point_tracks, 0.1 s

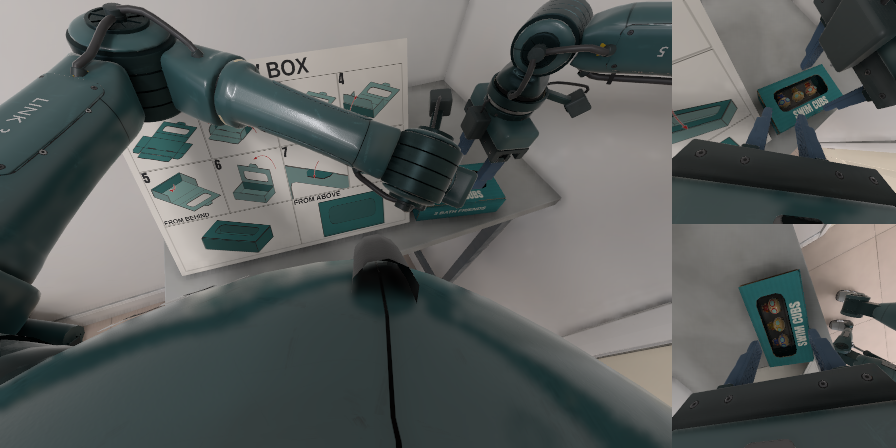R 233 -102 491, -1 49 87, 12 87 -48, 66. L 156 -73 466, 36 -9 93, 86 42 -29, 34. Base. Head 7 57. Camera 1260, 0 -54 -84
0: (506.0, 105.4, 0.386)
1: (460.9, 145.9, 0.512)
2: (478.2, 183.9, 0.470)
10: (424.9, 173.6, 0.354)
11: (445.4, 185.1, 0.458)
12: (414.3, 173.0, 0.474)
base: (0.000, 0.000, 0.000)
head: (0.122, 0.995)

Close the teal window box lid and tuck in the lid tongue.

0: (510.5, 72.6, 0.369)
1: (461.7, 120.1, 0.496)
2: (481.0, 161.5, 0.453)
10: (425.2, 171.0, 0.333)
11: (451.1, 186.8, 0.434)
12: (410.5, 170.2, 0.454)
